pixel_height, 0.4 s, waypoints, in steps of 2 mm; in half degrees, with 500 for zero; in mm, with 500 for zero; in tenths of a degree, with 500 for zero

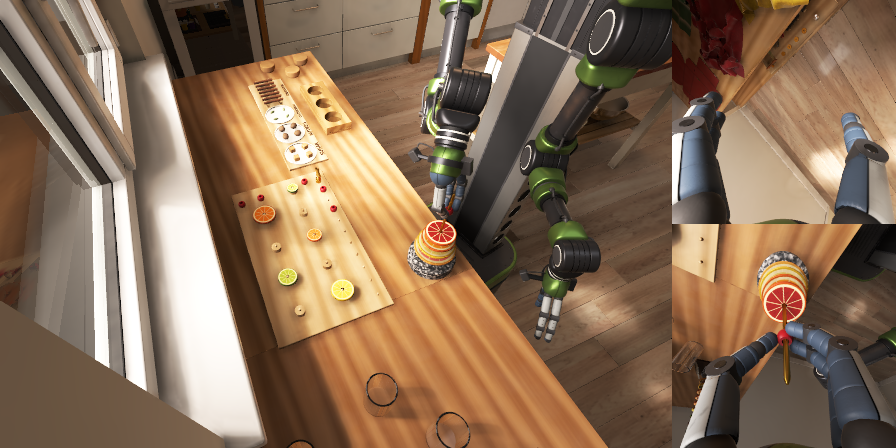R 234 595 504, 20 97 -14, 58 0 82, 10, tips 0 -15 145, 12 10 146, -12 13 146. L 538 923 401, -8 89 -45, 39 45 81, 126, tips 0 75 145, 12 -74 147, -12 -74 147. Base. Camera 1640, 0 79 61, 100 0 0

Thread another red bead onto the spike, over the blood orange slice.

R440226489495500492490t500502499i500498500m500498499 L540317359
